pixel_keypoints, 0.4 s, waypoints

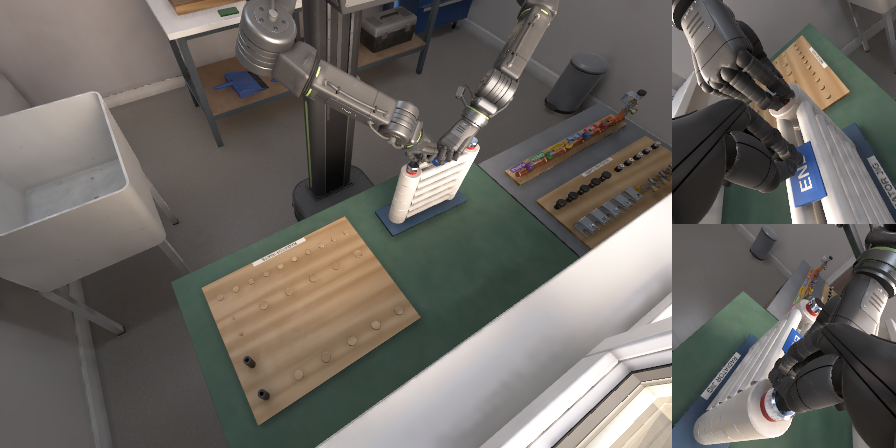R 202 -161 839, -2 53 85, 88 -39 27, 0, tips 19 45 98, 20 48 106, 6 48 105, -9 36 47, -18 35 43. L 282 -173 865, -4 56 83, 76 -52 39, 0, tips 12 -37 102, 21 -39 105, 4 -40 104, -8 -36 47, -18 -35 42. Base. Camera 1642, 2 -54 -84

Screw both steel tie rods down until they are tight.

R585355495564415488583404501t493465506i501517501m501517500r500499505l500499504 L627328463616378479604395458t499524501i501474502m501475502r500502507l501503507 B500500500
